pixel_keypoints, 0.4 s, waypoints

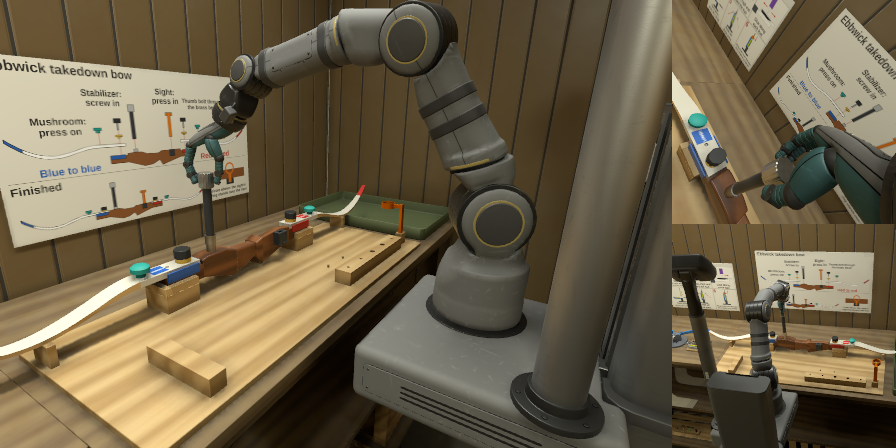R -257 -91 760, -1 95 30, -96 -9 25, 33, tips 12 16 105, 20 62 106, 5 62 106. Base. Camera 388, 3 -96 -29

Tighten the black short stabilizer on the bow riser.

R366336502380428526359430475t500506500i500494500m500494500 B500500500
